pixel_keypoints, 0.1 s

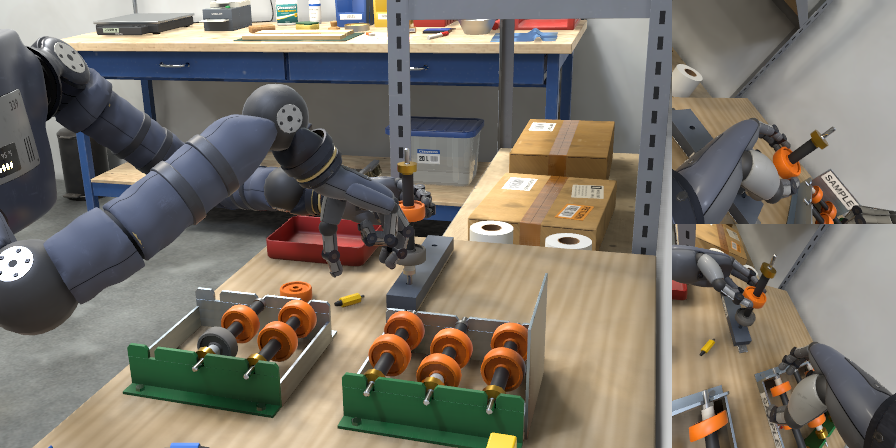R 33 45 1051, 4 94 33, 92 -16 34, 54, tips 15 12 124, 24 81 125, 6 81 125, -10 40 66, -21 39 60. L 101 -20 1211, 44 35 -83, -90 18 -40, 42, tips 15 -18 124, 24 -74 125, 7 -75 125, -10 -43 56, -22 -42 51. Base. Camera 523, -4 -94 -33

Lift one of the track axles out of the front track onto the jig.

R522413500496561499553544501t500500500i500500500m500500500r500500500l500500500 L531440500556484502584475498t502478495i499511498m500512496r500501500l501501501
